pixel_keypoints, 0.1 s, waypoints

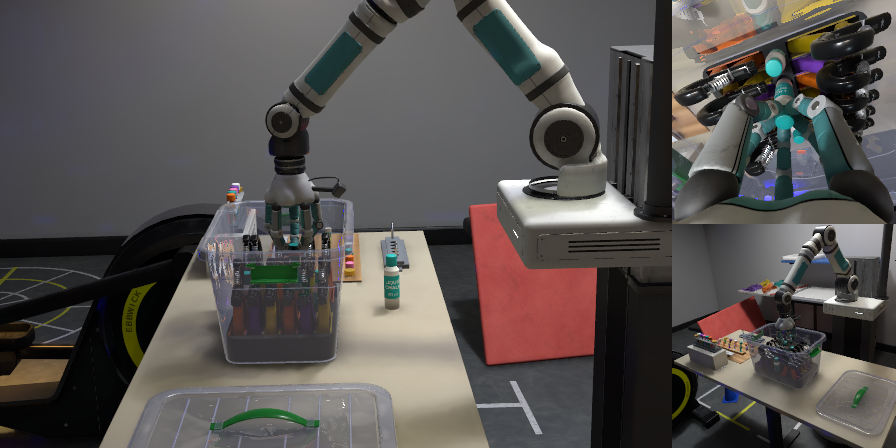R -82 44 1935, 4 97 25, -95 11 -28, 17, tips 0 -16 146, 16 -5 146, 10 14 146, -10 13 146, -15 -5 146. Base. Camera 718, -3 -97 -26

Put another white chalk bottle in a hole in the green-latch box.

R454449500464537500451539502t500508496i484506490m492488492r510489491l515505491 B500500500
